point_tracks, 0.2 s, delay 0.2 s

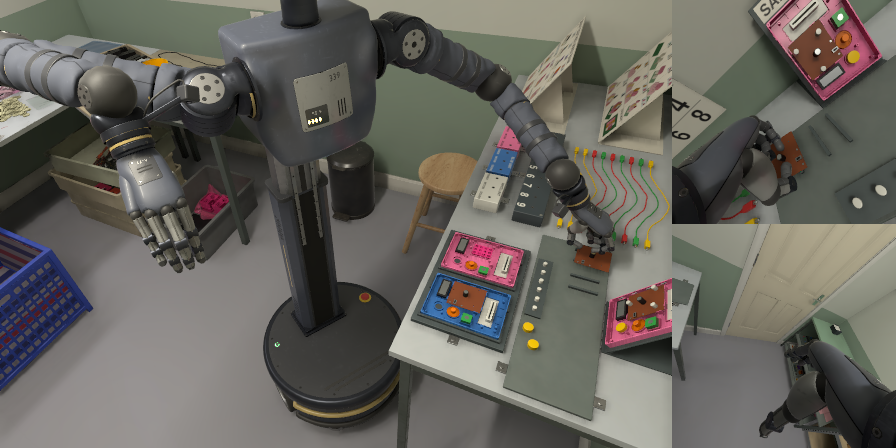R -231 15 705, 7 73 68, 51 56 -65, 96, tips 15 -12 123, 21 106 124, 4 106 125, -13 107 122, -28 104 102. L 628 67 1167, 7 74 67, -87 -29 40, 9, tips 18 -30 106, 18 -64 108, 7 -43 74, -10 -40 66, -22 -39 60. Base. Camera 1740, -7 -73 -68
0: (156.3, 169.5, 0.623)
1: (172.1, 212.4, 0.743)
2: (194.8, 256.3, 0.667)
3: (0.015, -0.012, 0.123)
4: (0.021, 0.106, 0.124)
5: (0.004, 0.106, 0.125)
6: (-0.013, 0.107, 0.122)
7: (-0.028, 0.104, 0.102)
10: (599.7, 213.7, 1.086)
11: (578.4, 247.7, 1.172)
12: (591.0, 251.3, 1.161)
13: (0.018, -0.030, 0.106)
14: (0.018, -0.064, 0.108)
15: (0.007, -0.043, 0.074)
16: (-0.010, -0.040, 0.066)
17: (-0.022, -0.039, 0.060)
base: (0.000, 0.000, 0.000)

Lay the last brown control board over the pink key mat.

0: (156.4, 169.5, 0.623)
1: (172.1, 212.4, 0.743)
2: (194.8, 256.3, 0.667)
10: (608.8, 215.4, 1.103)
11: (587.1, 248.8, 1.190)
12: (599.6, 252.4, 1.178)
13: (0.018, -0.029, 0.106)
16: (-0.010, -0.040, 0.065)
17: (-0.021, -0.039, 0.059)
